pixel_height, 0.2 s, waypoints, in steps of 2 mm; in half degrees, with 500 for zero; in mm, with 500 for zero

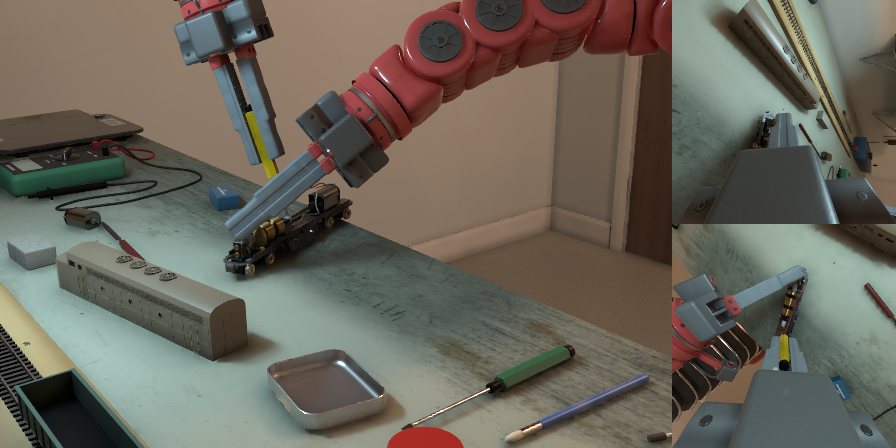R -75 194 801, 29 94 -16, -90 33 28, 10. L -90 240 711, -78 57 -27, -61 -78 11, 0. Camera 1140, -1 32 95, 100 3 0

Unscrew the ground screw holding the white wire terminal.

R265149472500499500491 L241225449500500500500
